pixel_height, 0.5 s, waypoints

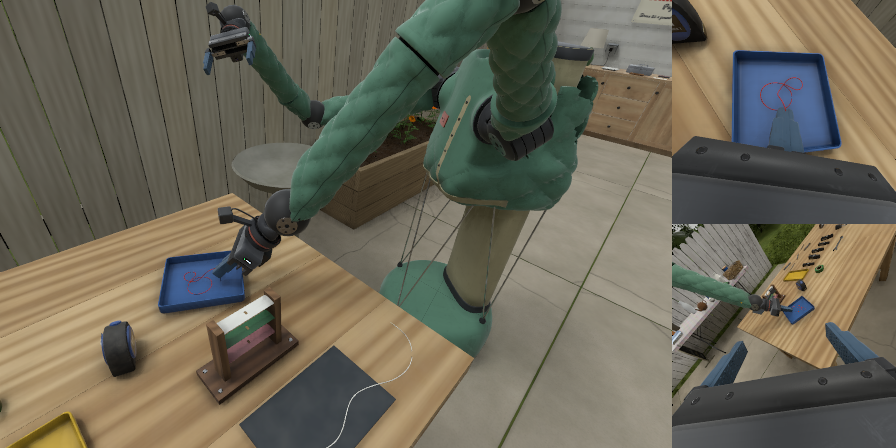R -276 175 999, 10 41 -91, -96 28 2, 110. L -207 498 546, -68 73 -1, -2 0 100, 0. Camera 534, 4 55 83, 100 -7 0

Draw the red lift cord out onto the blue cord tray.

R227063359500500500500 L220269036500500500520
